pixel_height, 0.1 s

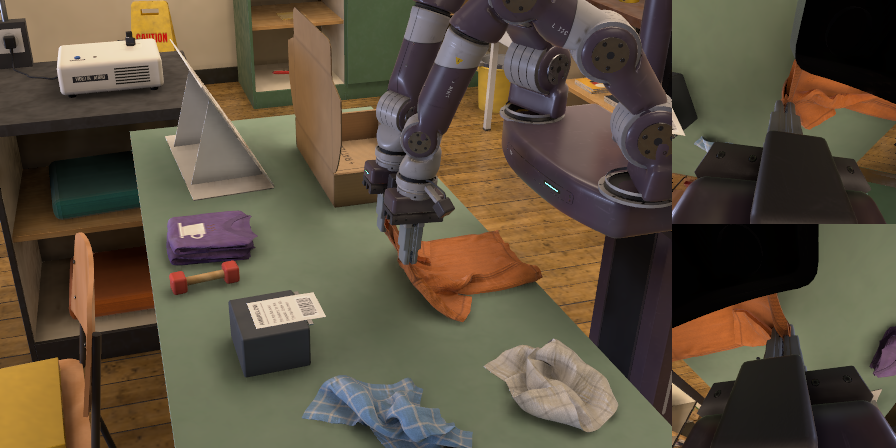R 88 720 1372, -8 100 -2, -96 -9 -27, 6. L 120 719 1248, -7 100 -3, 96 8 27, 3. Base. Camera 815, 0 47 89, 100 1 0

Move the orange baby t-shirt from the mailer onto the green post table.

R376228085501500498499 L398261085501500499501
